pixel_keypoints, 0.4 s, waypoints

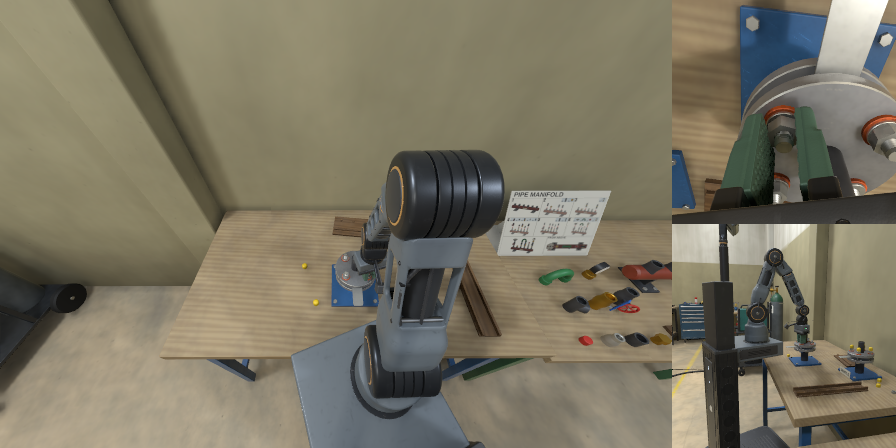R 104 158 721, -1 67 74, -95 22 -21, 18. Base. Head -21 48. Camera 1610, 0 -67 -74

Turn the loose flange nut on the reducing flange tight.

R536539500538569500525574500 B500500500
